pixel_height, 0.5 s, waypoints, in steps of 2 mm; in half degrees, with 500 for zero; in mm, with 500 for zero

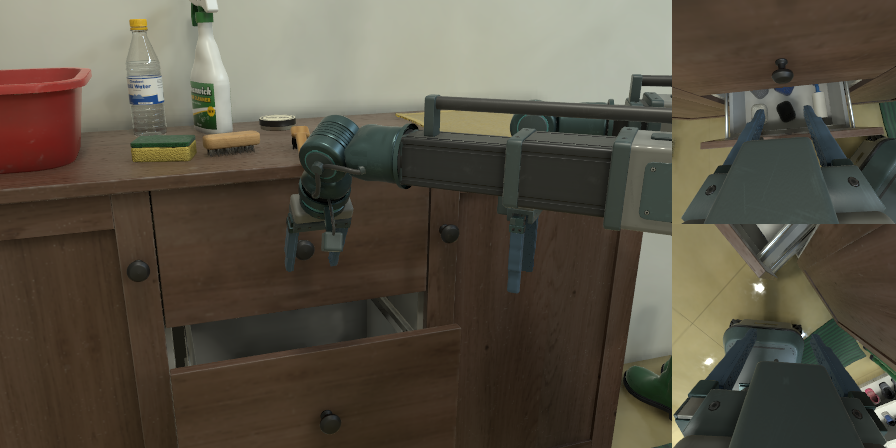R 286 409 933, 0 100 0, 48 0 88, 80. L -43 371 910, -15 84 53, 96 0 27, 57. Camera 1038, -1 33 95, 100 2 0

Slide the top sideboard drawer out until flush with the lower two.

R520273315 L304244334500500499491
